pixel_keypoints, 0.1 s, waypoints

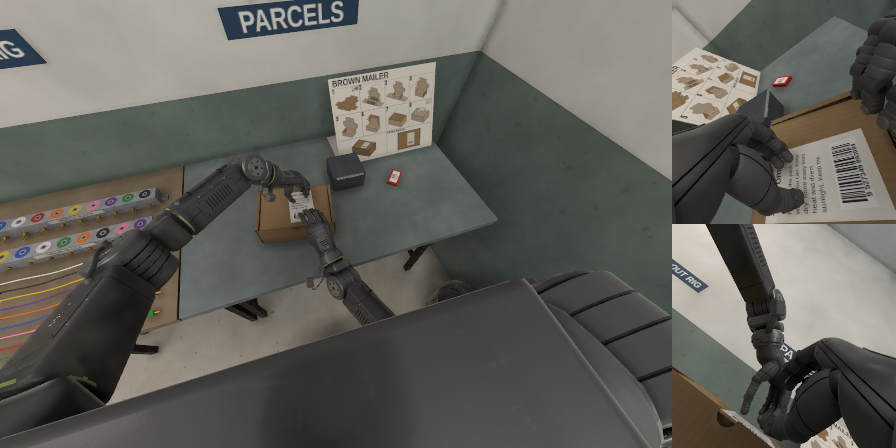R -88 -7 639, -46 -51 73, -17 -76 -63, 34, tips 13 16 104, 18 63 105, 4 63 105, -11 63 102, -23 65 92. L -115 -84 708, 8 54 84, -81 52 -26, 28, tips 10 -18 105, 17 -58 105, 3 -60 106, -10 -59 102, -23 -61 92. Base. Head -16 58. Camera 661, 0 -52 -85

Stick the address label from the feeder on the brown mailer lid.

R503531479485507486480481475t500499500i500500500m499500500r500500500l500499499 L453422462458470469468460466t502499500i500501500m500501500r500500500l500499500 B500500500 E501500
